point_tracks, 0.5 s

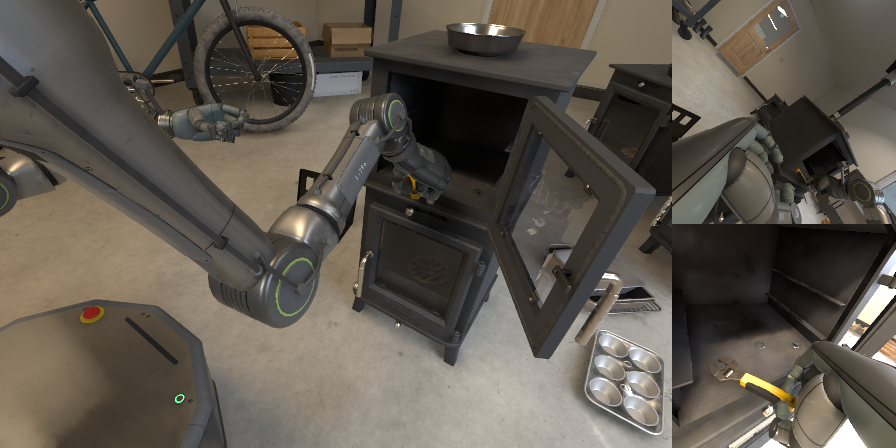R 175 -63 800, -4 58 81, 100 1 4, 5, tips 22 38 128, 22 68 131, 8 53 75, -12 51 66, -26 50 61. L -228 -227 836, 81 37 -46, -59 46 -67, 19, tips 20 -30 128, 20 -82 130, 7 -51 88, -12 -48 78, -26 -47 71. Camera 921, 3 -81 -59
0: (428.3, 154.0, 0.702)
1: (409.0, 194.1, 0.799)
2: (420.4, 194.2, 0.800)
3: (0.022, 0.038, 0.128)
4: (0.022, 0.068, 0.131)
5: (0.008, 0.053, 0.075)
6: (-0.012, 0.051, 0.066)
7: (-0.026, 0.050, 0.061)
10: (202.1, 112.2, 0.891)
11: (228.9, 126.6, 0.823)
12: (242.1, 121.9, 0.849)
13: (0.020, -0.030, 0.128)
14: (0.020, -0.082, 0.130)
15: (0.007, -0.051, 0.088)
16: (-0.012, -0.048, 0.078)
17: (-0.026, -0.047, 0.071)

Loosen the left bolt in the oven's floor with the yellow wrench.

0: (435.8, 153.4, 0.703)
1: (415.2, 193.7, 0.799)
2: (424.0, 193.4, 0.802)
3: (0.024, 0.062, 0.115)
4: (0.027, 0.044, 0.113)
6: (-0.013, 0.052, 0.066)
7: (-0.025, 0.049, 0.061)
10: (201.9, 112.2, 0.891)
11: (228.7, 126.6, 0.823)
12: (242.0, 121.8, 0.849)
14: (0.020, -0.082, 0.129)
17: (-0.026, -0.047, 0.070)
